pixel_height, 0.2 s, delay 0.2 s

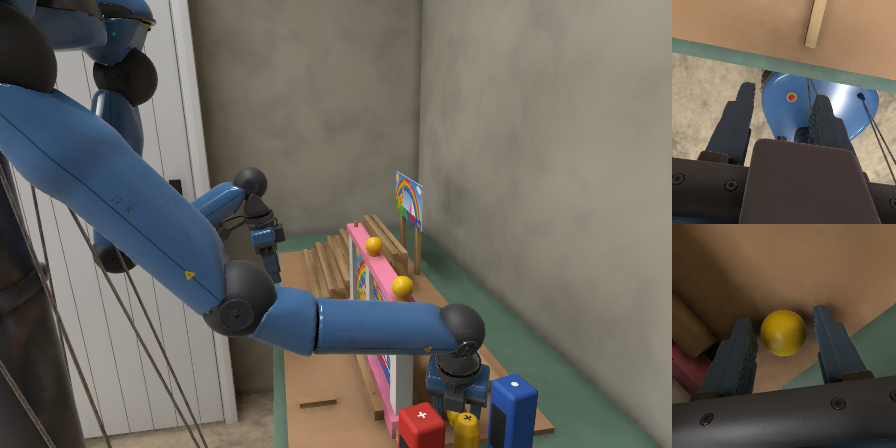R 196 546 627, 13 94 32, 93 0 -37, 48. L -161 408 946, 16 99 4, 15 1 -99, 48. Base. Camera 581, -1 29 96, 100 3 0

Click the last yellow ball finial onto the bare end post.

R456413032500500499460 L273272174 B500500500
